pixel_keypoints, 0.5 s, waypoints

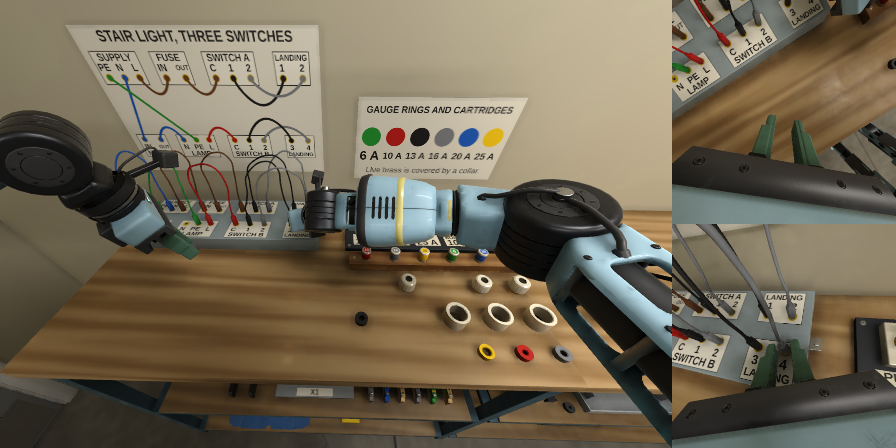R -75 -9 615, -26 5 96, 94 -19 27, 19. L -269 41 413, 20 56 81, 69 50 -52, 23. Base. Head 0 42. Camera 471, 0 -74 -67

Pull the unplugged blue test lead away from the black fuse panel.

R491480354470493378488487386 L321496478374576457368552469 B500500500 E500500
